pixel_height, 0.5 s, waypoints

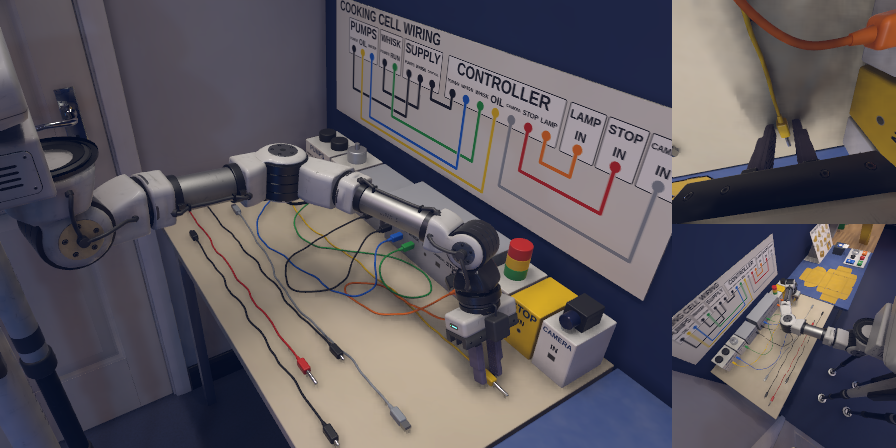R 249 697 603, 18 94 -29, 85 -1 52, 24. Base. Camera 715, 0 56 83, 100 0 0

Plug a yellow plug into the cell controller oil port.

R487371016500500500476
